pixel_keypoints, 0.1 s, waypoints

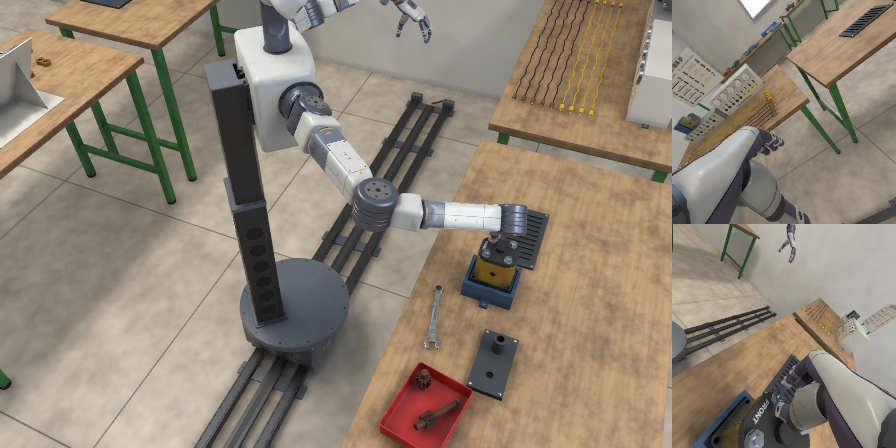R 421 31 1591, 5 63 78, 19 -77 61, 2, tips 13 34 124, 17 59 126, 7 44 64, -10 41 57, -22 41 52. L 289 -708 2244, 3 68 73, -92 -26 29, 96, tips 15 10 123, 21 -103 125, 4 -104 126, -13 -104 122, -29 -103 103. Base. Camera 1372, -3 -69 -73

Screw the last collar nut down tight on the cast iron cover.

R661472501653520502656514498t506531486i506468483m500501498r499501499l500501499 L578175500560216500590224500t500500500i501500501m500500500r500500500l500500500 B500500500
